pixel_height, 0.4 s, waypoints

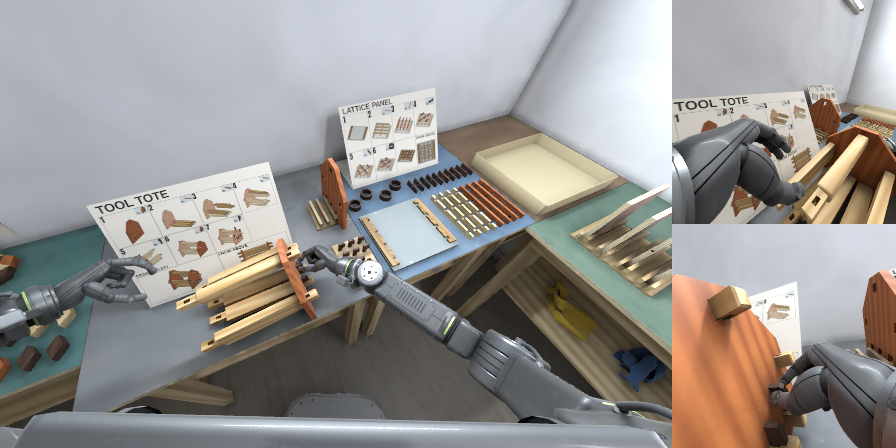R -97 590 334, -86 49 -13, -30 -29 91, 0, tips 13 32 104, 13 48 105, 6 37 56, -8 35 50, -18 32 45. L -375 445 212, 74 66 12, 3 15 -99, 39, tips 13 -13 104, 20 -65 106, 5 -65 105, -8 -34 55, -18 -33 50. Base. Camera 671, 0 78 63, 100 0 0

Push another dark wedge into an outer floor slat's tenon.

R299264078491501496501t501504499i501497499m500500501r500499501l501501500 L144282226500500501500t500500500i500500500r500500500l500500500 B500500500
